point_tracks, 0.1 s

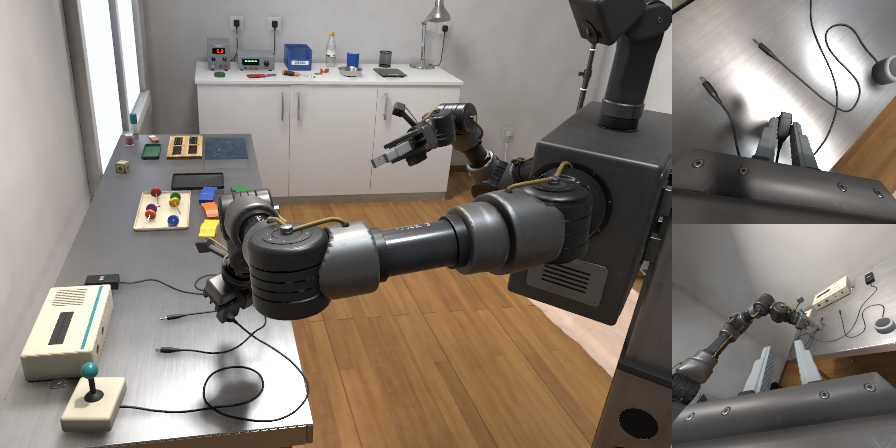R 100 -138 1257, -68 41 -61, -59 20 78, 30. L -208 171 1141, -29 66 70, 69 -35 63, 18. Camera 708, 5 -90 -43
0: (415.6, 139.8, 1.331)
1: (389.9, 154.8, 1.238)
2: (374.6, 161.5, 1.277)
10: (238.1, 274.5, 1.057)
11: (235.0, 307.1, 1.153)
12: (218.9, 316.1, 1.128)

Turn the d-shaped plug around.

0: (398.2, 155.6, 1.316)
1: (368.1, 172.5, 1.228)
2: (356.4, 181.9, 1.270)
10: (233.9, 274.6, 1.050)
11: (235.1, 304.1, 1.150)
12: (225.3, 307.6, 1.142)
